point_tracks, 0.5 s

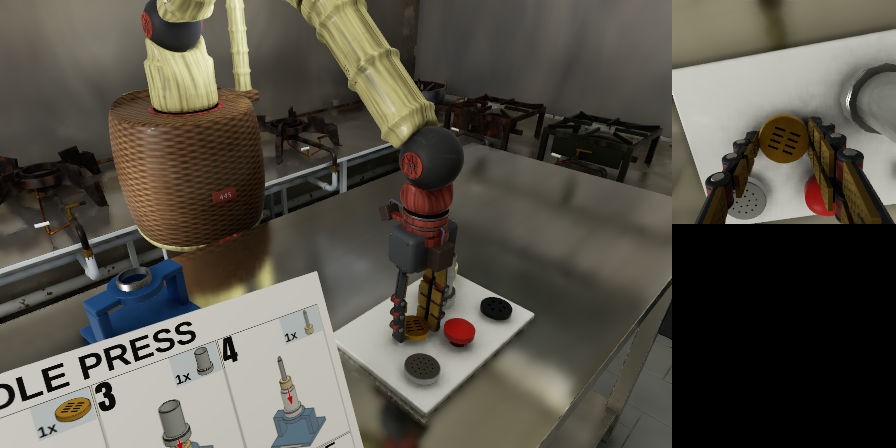R 126 157 713, 1 88 48, 82 -28 49, 51. Base. Camera 518, -1 -88 -48
0: (419.8, 258.1, 0.656)
1: (396.7, 329.4, 0.696)
2: (429.2, 312.4, 0.731)
base: (0.000, 0.000, 0.000)

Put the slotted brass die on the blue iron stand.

0: (416.7, 250.6, 0.649)
1: (396.5, 322.0, 0.691)
2: (423.3, 307.0, 0.722)
